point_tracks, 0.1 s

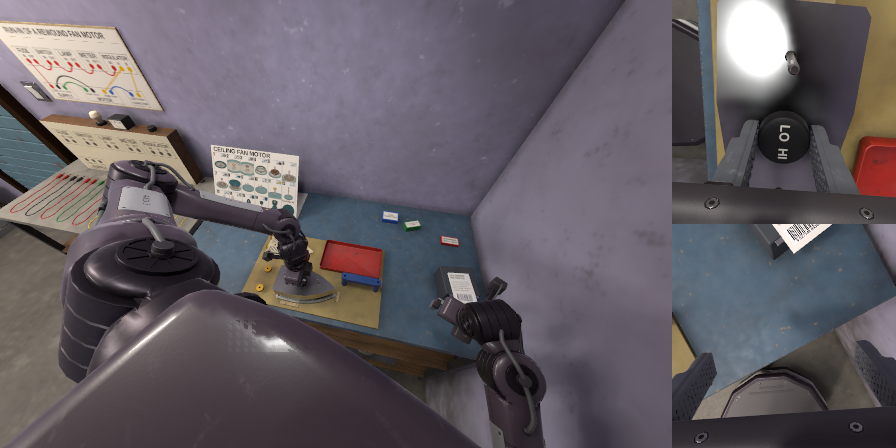R 306 245 575, 20 37 91, 81 46 -37, 110. L -121 195 787, 0 62 78, 21 -77 61, 39. Head 36 51. Camera 839, 0 -63 -78
0: (471.2, 319.6, 0.467)
1: (430.4, 303.8, 0.599)
2: (481.6, 335.1, 0.551)
10: (295.5, 262.0, 0.693)
11: (302.8, 271.2, 0.805)
12: (297.6, 286.6, 0.769)
head: (0.629, 0.891)

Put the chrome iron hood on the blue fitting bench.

0: (471.4, 319.8, 0.466)
1: (430.5, 303.9, 0.599)
2: (481.8, 335.3, 0.551)
10: (294.3, 256.7, 0.667)
11: (301.5, 268.2, 0.776)
12: (297.0, 281.3, 0.746)
head: (0.627, 0.892)
